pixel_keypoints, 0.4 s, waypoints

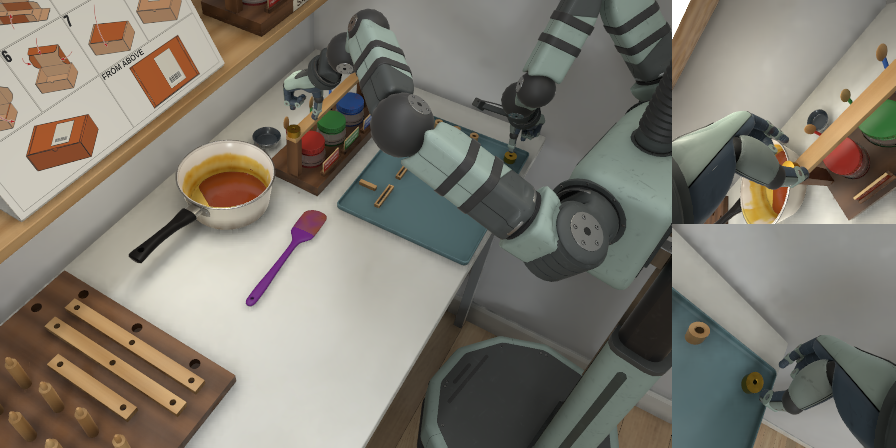R 407 -182 1384, -2 67 74, 66 -55 51, 23, tips 13 14 104, 13 64 105, 5 37 62, -8 34 55. L -65 -230 1248, -4 65 76, 85 42 -31, 25, tips 12 -14 105, 13 -66 106, 5 -37 62, -8 -34 56. Base. Camera 971, 3 -65 -76

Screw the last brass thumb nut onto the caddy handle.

R685336523668403523677391521t500501500i500500500m499500500r500500500 L466253501475333501459324500t500500500i500500500m500500500r500500500 B500501500
